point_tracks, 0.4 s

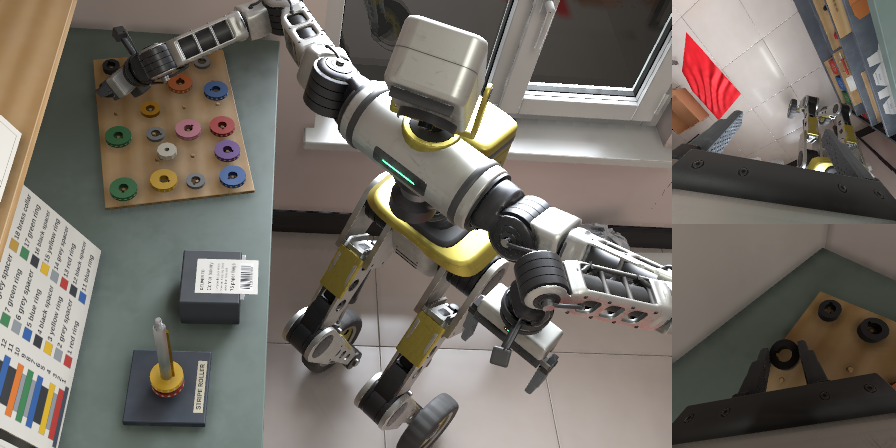R -503 -306 1779, -67 12 73, 51 -65 57, 38. L 245 200 1195, -9 61 78, -72 -59 38, 110. Base. Camera 1323, 9 -61 -78
0: (134.8, 71.4, 1.691)
1: (99.3, 92.4, 1.762)
2: (116.8, 77.9, 1.795)
10: (521.4, 314.9, 1.101)
11: (465.3, 329.1, 1.220)
12: (534.4, 386.1, 1.171)
base: (0.000, 0.000, 0.000)

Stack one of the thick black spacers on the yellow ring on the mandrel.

0: (146.5, 79.0, 1.629)
1: (109.9, 103.3, 1.695)
2: (113.6, 97.1, 1.707)
10: (521.4, 315.1, 1.101)
11: (465.3, 329.3, 1.220)
12: (534.4, 386.3, 1.171)
